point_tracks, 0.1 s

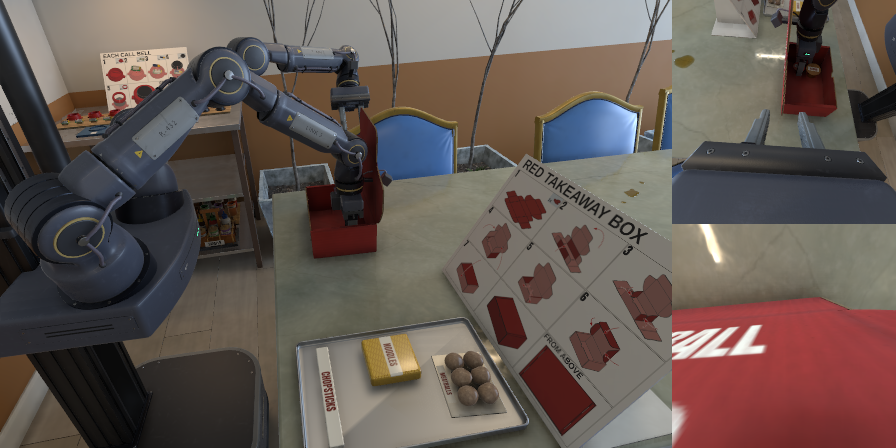R 38 22 994, 5 85 53, 12 52 -85, 53. L 51 -279 1131, 11 96 -25, -99 9 -8, 40. Base. Camera 571, -5 -85 -52
0: (348.6, 189.2, 0.930)
1: (347.8, 224.1, 1.024)
2: (352.2, 239.6, 0.963)
10: (347.8, 89.9, 1.161)
11: (342.3, 127.1, 1.128)
12: (363.0, 125.6, 1.133)
base: (0.000, 0.000, 0.000)

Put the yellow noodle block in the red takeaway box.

0: (348.6, 189.0, 0.930)
1: (347.8, 223.9, 1.024)
2: (352.2, 239.4, 0.963)
10: (347.9, 89.9, 1.161)
11: (342.4, 127.2, 1.128)
12: (363.1, 125.7, 1.133)
